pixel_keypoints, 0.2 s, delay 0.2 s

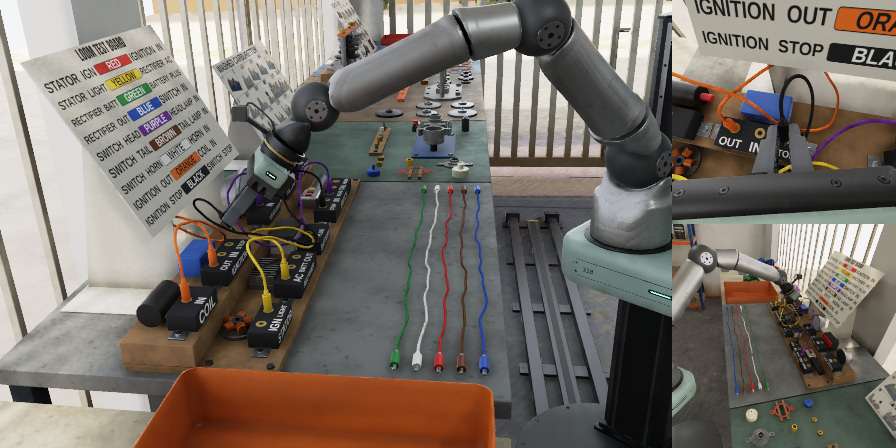R -170 -15 1106, -62 75 24, -10 -38 92, 10. Base. Camera 527, -5 -92 -39

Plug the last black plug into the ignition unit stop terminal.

R439405504396493507396486499 B500500500
